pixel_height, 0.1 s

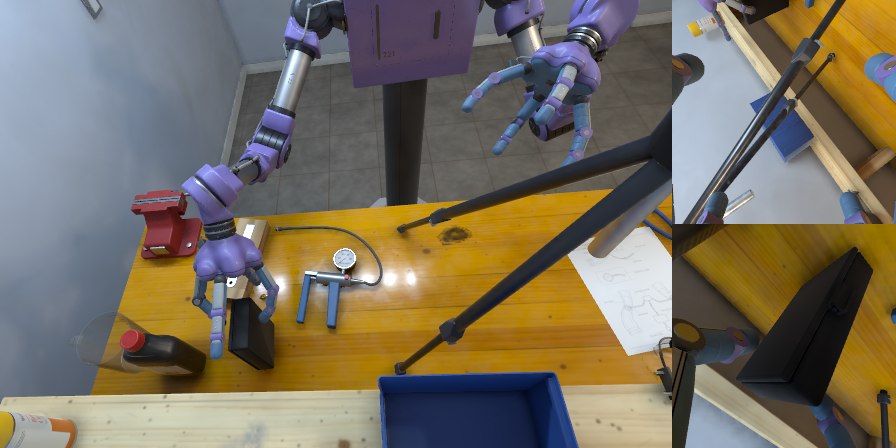R -297 721 251, 5 75 -66, 100 0 8, 70, tips 0 -45 179, 145 0 159, 0 45 179, -145 0 159. L 268 527 507, -62 39 -68, -1 87 50, 188, tips 0 104 178, 104 0 179, 0 -104 179, -104 0 179. Camera 895, -11 84 54, 99 14 0

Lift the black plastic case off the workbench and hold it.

R242325161499500500499t500500500i502500498m500500500r498500498 L511123386517497503501t500500500i500500500m500500500r500500500
